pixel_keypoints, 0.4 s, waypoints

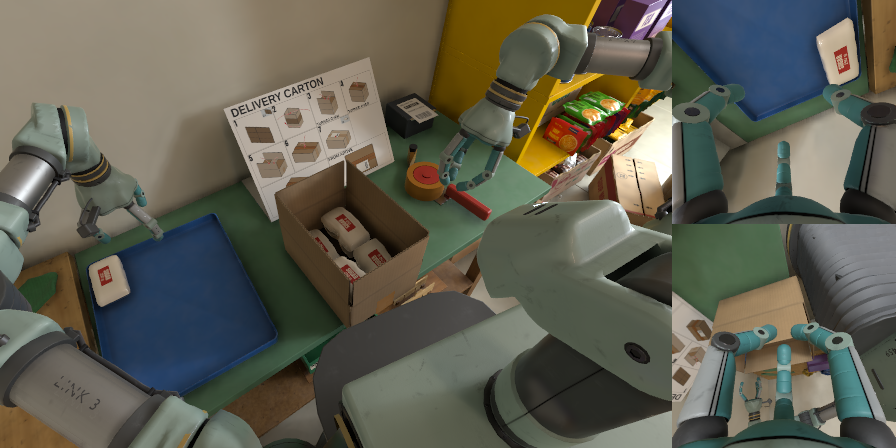R 223 -86 674, -33 76 56, -14 55 -83, 20, tips 0 -18 146, 16 9 147, -15 9 147. L -403 1 712, -2 56 83, -83 46 -32, 97, tips 0 57 146, 49 -28 146, -49 -29 147. Base. Camera 733, -2 -63 -78

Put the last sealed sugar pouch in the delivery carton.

R652344500615424500617438500t500500500i500500500m500500500 L223480542224553531287513537t500500500i500500500m500500500 B500500500
